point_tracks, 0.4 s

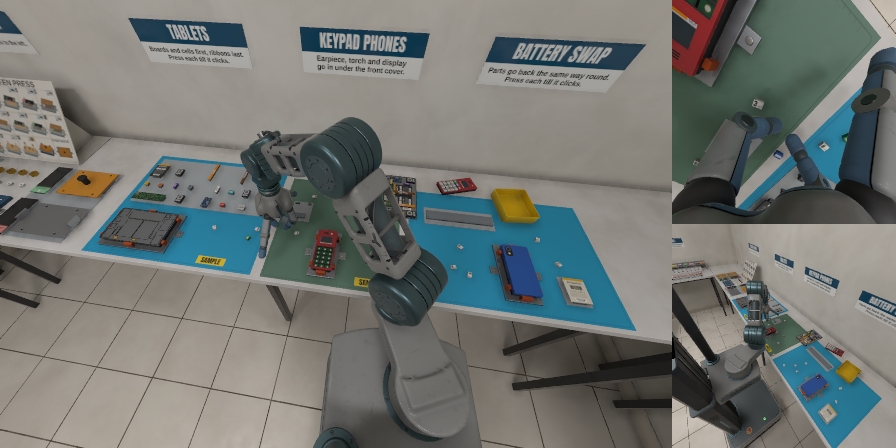R -178 1 808, 0 59 81, -96 -22 16, 13, tips 0 -16 158, 124 0 138, 0 16 158, -124 0 138. Base. Camera 694, 0 -59 -81
0: (271.9, 198.1, 0.711)
1: (284.2, 224.4, 0.805)
2: (274.6, 222.1, 0.811)
3: (0.000, -0.016, 0.158)
4: (0.124, 0.000, 0.138)
5: (0.000, 0.016, 0.158)
6: (-0.124, 0.000, 0.138)
base: (0.000, 0.000, 0.000)

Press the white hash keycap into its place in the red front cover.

0: (255.8, 196.6, 0.716)
1: (270.2, 222.9, 0.810)
2: (260.7, 220.4, 0.816)
5: (0.000, 0.017, 0.158)
base: (0.000, 0.000, 0.001)
